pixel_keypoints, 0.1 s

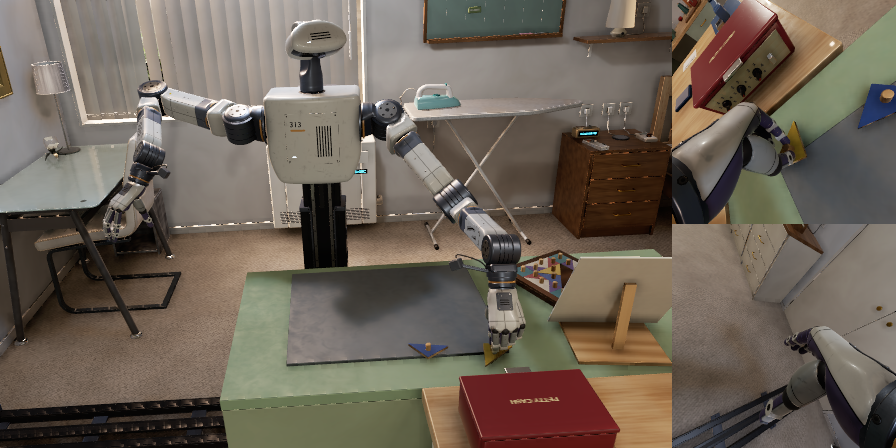R -589 19 1609, 4 91 42, -67 33 -66, 96, tips 15 -12 123, 21 106 124, 4 106 125, -13 107 122, -28 104 102. L 361 277 1276, 5 83 56, 5 -56 83, 1, tips 15 -35 124, 16 -59 125, 7 -44 72, -10 -40 63, -21 -39 58. Base. Camera 1684, -4 -91 -42

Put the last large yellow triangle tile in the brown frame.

R288451500 L663600500657657498658663502t500496499i500503499m500500499r500500499l500500500 B500500500
